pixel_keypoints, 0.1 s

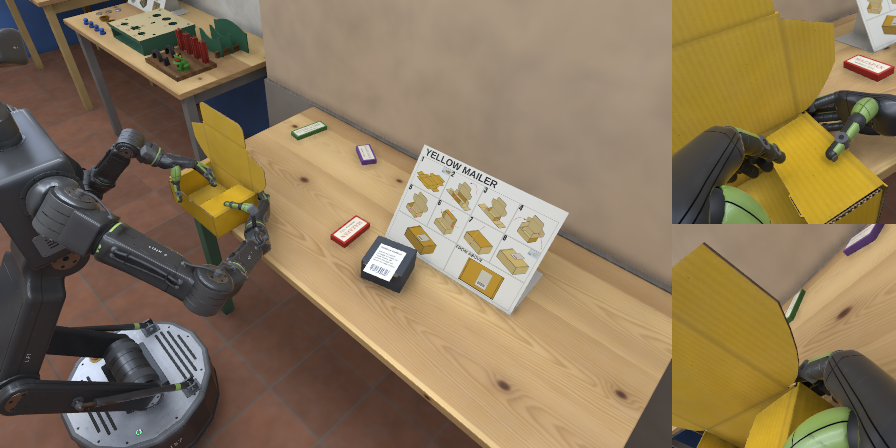R -287 -81 1433, -72 -44 54, 69 -43 58, 96, tips 19 -11 122, 21 106 124, 4 107 125, -12 107 121, -28 104 103. L -419 -100 1393, 32 87 39, -82 46 -35, 94, tips 15 8 124, 21 -101 125, 4 -101 125, -12 -102 122, -28 -100 104. Base. Camera 1808, 0 -72 -69

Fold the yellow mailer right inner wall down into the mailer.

R433486502392473502423450502t494503500i500501500m499499500r500500500l500501500 L346402503348469500383443498i500501500m500499500r500500500l500499500 B500500500
